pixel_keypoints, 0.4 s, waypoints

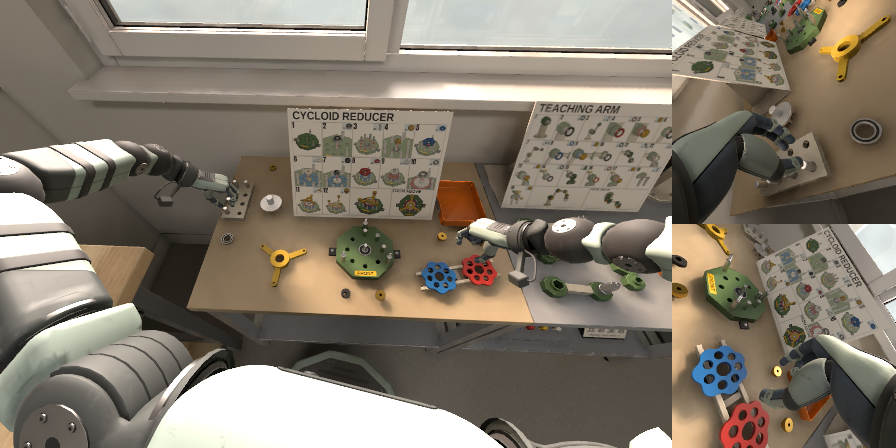R 305 60 579, 0 55 84, -54 -70 46, 26, tips 13 12 105, 12 66 105, 5 36 62, -9 34 56. L -316 -60 725, 0 56 83, -96 24 -16, 19, tips 13 -24 104, 20 -55 105, 5 -55 105, -8 -33 55. Base. Head 12 56. Camera 637, 0 -55 -83

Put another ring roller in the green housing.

R659494500640551497622524503t500499500i500500500m500500500r500500500 L372431537382477532395472532t500500500i500500500m500500500r500500500 B500500500
